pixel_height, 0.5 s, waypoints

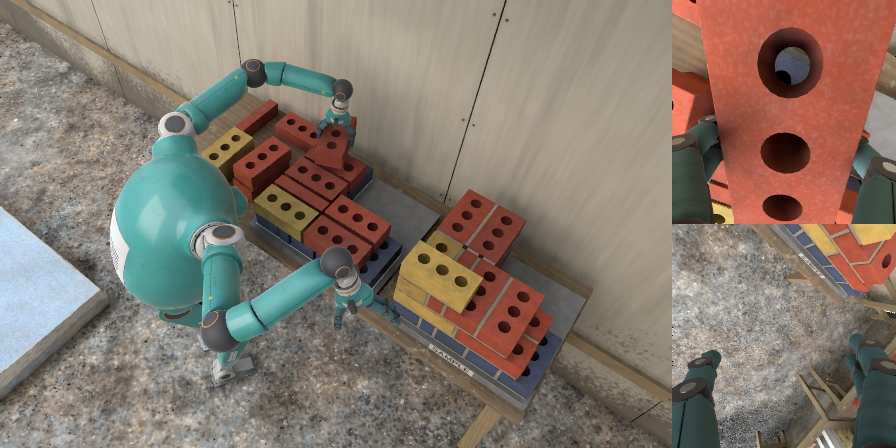R 119 1237 621, 34 93 -12, 94 -35 0, 126, tips 0 -75 146, 12 74 147, -12 74 147. L 50 1467 1471, -7 100 2, 96 7 -28, 96, tips 0 61 146, 12 -52 147, -12 -52 147. Base. Camera 1704, 3 80 59, 100 -4 0

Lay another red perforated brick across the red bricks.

R365321467500500500500 L345151240500538499485t500461498i500532497m500532497 B500500500
